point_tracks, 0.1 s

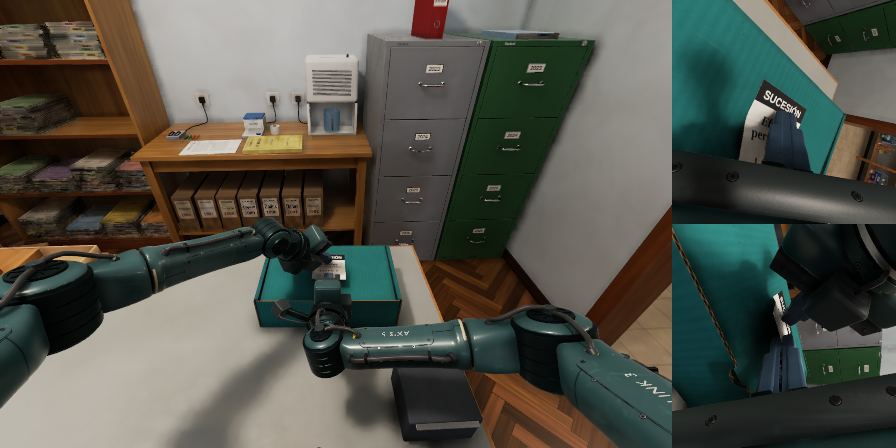R -16 122 647, 0 -34 94, 1 -94 -34, 0. L -23 83 715, 47 28 83, 75 -63 -21, 0. Base. Head -3 36. Camera 595, 0 -81 -58
0: (326.3, 312.7, 0.534)
1: (327.5, 282.4, 0.650)
2: (327.6, 274.5, 0.643)
10: (296.8, 246.7, 0.615)
11: (328.5, 254.7, 0.713)
12: (322.5, 259.7, 0.717)
base: (0.000, 0.000, 0.000)
head: (-0.050, 0.621)

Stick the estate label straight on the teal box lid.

0: (326.3, 312.7, 0.534)
1: (327.5, 282.5, 0.650)
2: (327.6, 274.4, 0.643)
10: (296.8, 246.5, 0.615)
11: (328.5, 254.6, 0.713)
12: (322.4, 259.5, 0.717)
